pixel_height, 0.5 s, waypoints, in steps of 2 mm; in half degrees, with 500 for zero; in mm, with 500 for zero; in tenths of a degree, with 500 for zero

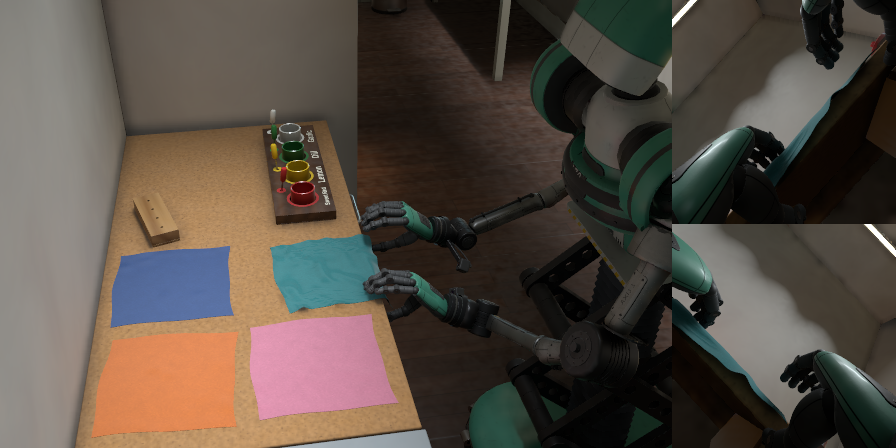R 65 956 1365, -96 26 -14, -22 -94 -27, 60, tips 15 9 124, 21 85 125, 4 85 125, -12 85 122, -27 87 109. L 65 986 1185, -95 26 -16, 29 94 -20, 61, tips 15 -9 125, 21 -85 126, 4 -85 126, -13 -85 122, -28 -87 109. Base. Camera 1763, -1 56 83, 100 1 0

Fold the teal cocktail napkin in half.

R370237402500500500485t500509500i500492500m500494500r500492500l500490500 L375297392500500500487t500494500i500506500m500507500r500508500l500508500 B500500500
